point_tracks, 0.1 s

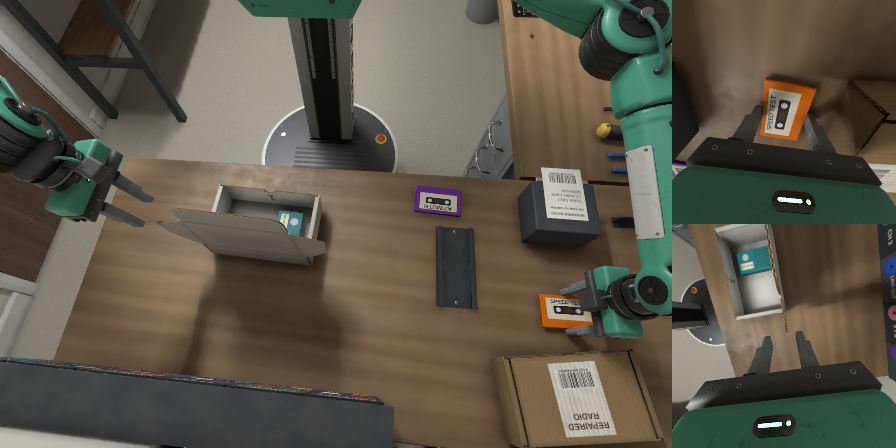R -327 -25 616, 36 39 85, -15 92 -36, 35. L 447 166 703, -11 37 92, -8 92 -38, 63. Base. Camera 752, -5 -39 -92
0: (68.8, 171.3, 0.514)
1: (144.0, 193.5, 0.626)
2: (132.8, 223.3, 0.606)
10: (623.3, 298.9, 0.592)
11: (574.3, 333.1, 0.687)
12: (567.2, 288.7, 0.719)
base: (0.000, 0.000, 0.000)

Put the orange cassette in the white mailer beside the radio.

0: (68.8, 171.1, 0.514)
1: (144.0, 193.4, 0.626)
2: (132.8, 223.2, 0.606)
10: (632.3, 295.8, 0.573)
11: (580.6, 330.5, 0.668)
12: (573.3, 287.7, 0.698)
